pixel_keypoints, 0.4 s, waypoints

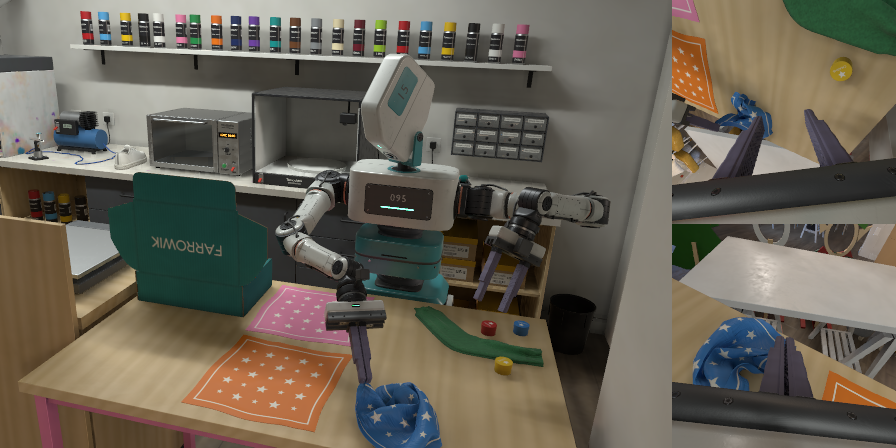R 59 311 1111, 12 77 -63, -98 1 -18, 2. L 363 180 1262, -42 91 -7, 88 42 20, 58. Base. Camera 747, 4 -95 -32

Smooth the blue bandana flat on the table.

R525618506538691503531692504 L679545505666621511646602496
